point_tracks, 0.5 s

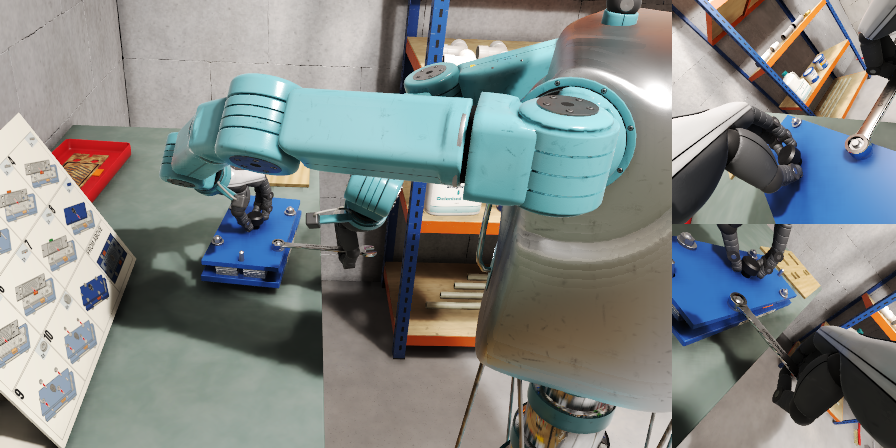R 15 67 1103, -5 87 49, -13 -49 86, 0, tips 17 43 104, 18 55 110, 6 46 64. L -143 -9 1159, 7 74 67, -44 63 -64, 20, tips 16 -30 124, 26 -65 125, 7 -65 125. Base. Camera 635, 5 -87 -49
0: (348.2, 199.1, 1.045)
1: (345.0, 267.3, 1.095)
2: (343.2, 260.6, 1.112)
3: (0.017, 0.043, 0.104)
4: (0.018, 0.055, 0.110)
5: (0.006, 0.046, 0.064)
10: (241.0, 162.2, 1.079)
11: (246.2, 224.9, 1.146)
12: (258.3, 210.4, 1.172)
13: (0.016, -0.030, 0.124)
14: (0.026, -0.065, 0.125)
15: (0.007, -0.065, 0.125)
base: (0.000, 0.000, 0.000)

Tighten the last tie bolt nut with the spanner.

0: (347.3, 194.7, 1.063)
1: (345.4, 261.9, 1.113)
2: (341.2, 255.6, 1.130)
3: (0.018, 0.043, 0.105)
4: (0.019, 0.048, 0.106)
5: (0.006, 0.044, 0.068)
10: (242.0, 168.0, 1.081)
11: (249.7, 227.2, 1.154)
12: (257.2, 218.0, 1.171)
13: (0.020, -0.068, 0.106)
14: (0.021, -0.043, 0.117)
15: (0.006, -0.047, 0.117)
